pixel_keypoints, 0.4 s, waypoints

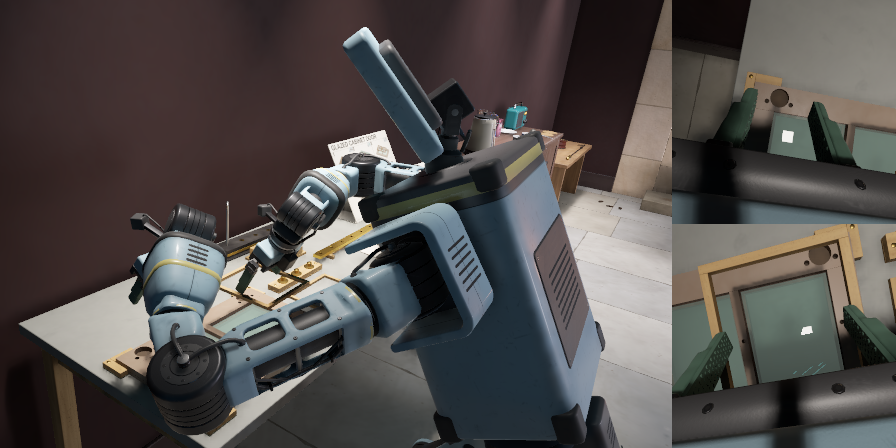R -170 120 1199, -47 67 58, 56 -29 78, 108. L -362 130 1036, -55 59 60, 57 -26 78, 50. Base. Camera 707, 8 -93 -37

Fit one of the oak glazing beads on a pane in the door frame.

R445552514404620512443585515 L335548500 B500500500
